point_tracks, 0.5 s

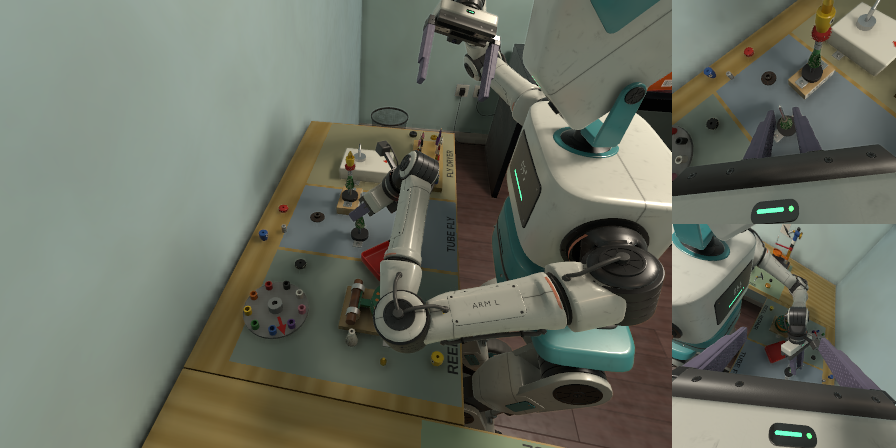R 243 -288 785, -20 97 -12, -96 -22 -15, 128. L 61 -31 967, -39 29 87, 73 -48 49, 31. Base. Camera 729, -2 -73 -69
0: (461.4, 31.6, 0.799)
1: (484.5, 93.9, 0.796)
2: (419.0, 74.4, 0.774)
10: (382.7, 194.1, 0.863)
11: (365.9, 206.5, 0.980)
12: (352.0, 215.7, 0.955)
base: (0.000, 0.000, 0.000)

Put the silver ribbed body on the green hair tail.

10: (383.0, 172.9, 0.822)
11: (365.6, 188.3, 0.939)
12: (350.9, 197.5, 0.914)
